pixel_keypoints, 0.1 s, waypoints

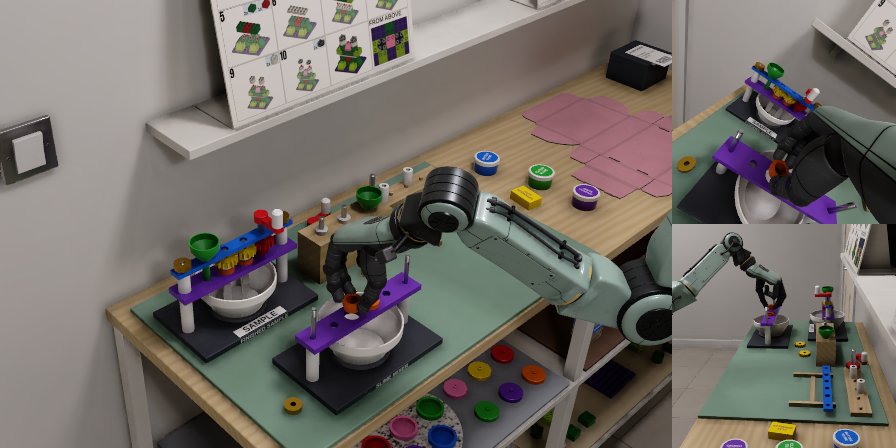R 27 109 1344, -10 83 54, -68 -46 57, 21, tips 20 35 149, 31 75 150, 8 74 149, -13 51 67. Base. Camera 1000, 3 -82 -57

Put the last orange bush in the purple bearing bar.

R526507501522612504510599497t502510497i499493498m500497499r500500500 B500500500
